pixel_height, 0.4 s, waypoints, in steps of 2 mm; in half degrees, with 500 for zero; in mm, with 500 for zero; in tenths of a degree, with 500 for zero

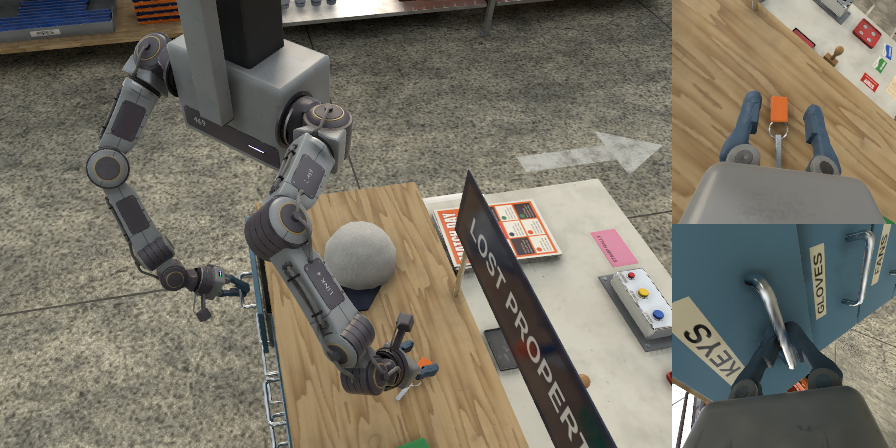R -223 1156 855, 83 53 16, -52 85 -11, 1. L 156 964 557, 61 60 52, 65 0 -76, 48. Base. Camera 1985, 0 73 68, 100 0 0

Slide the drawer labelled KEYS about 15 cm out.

R206295414499500502499 L416357510500500501500 B501500500
